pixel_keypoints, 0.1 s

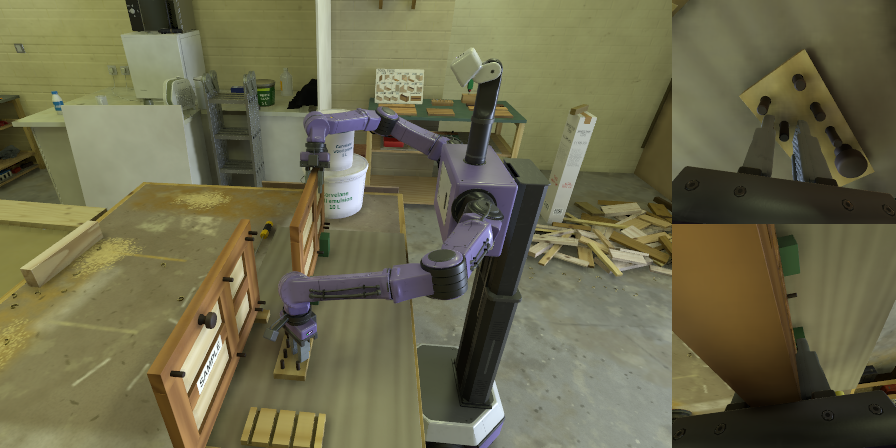R -73 -116 1336, -4 99 15, 99 5 -9, 28. L -93 332 1031, 0 86 50, -63 -39 67, 23. Base. Camera 866, 0 -86 -51

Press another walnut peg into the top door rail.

R478398505471452504483453505 L460639502458683502467698502 B500500500
